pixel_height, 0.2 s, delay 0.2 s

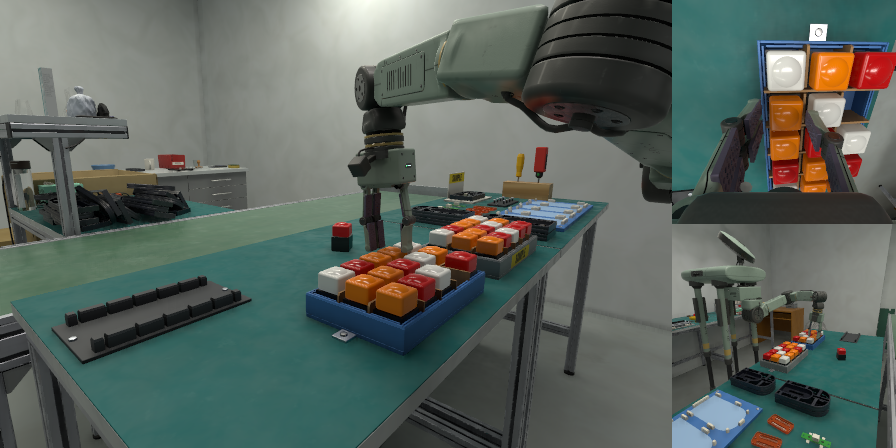R 91 159 619, 8 99 -7, 76 -11 -65, 49. Base. Camera 241, 0 21 98, 100 0 0

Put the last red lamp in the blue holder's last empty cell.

R389235088500500500503 B500500500
